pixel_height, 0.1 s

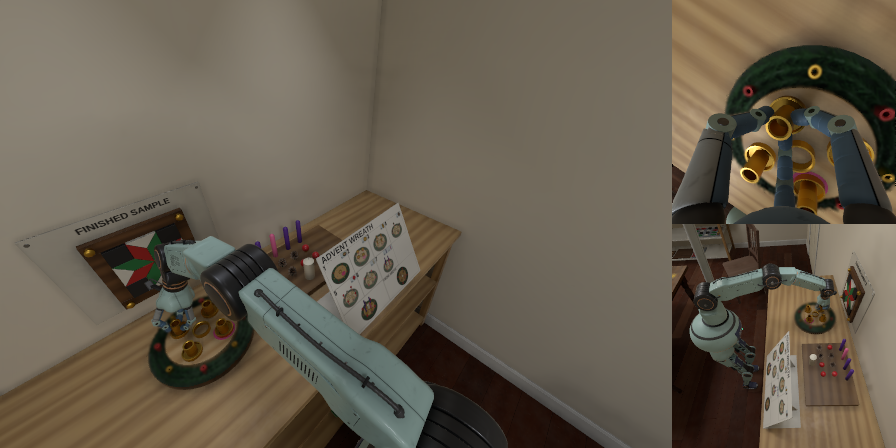R -483 709 438, -22 95 -20, 69 30 66, 23, tips 0 -21 146, 14 9 144, -16 11 145. Base. Camera 782, 0 60 80, 100 0 0

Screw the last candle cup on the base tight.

R175324071488549489485t500511495i492493496m507489495 B500500500
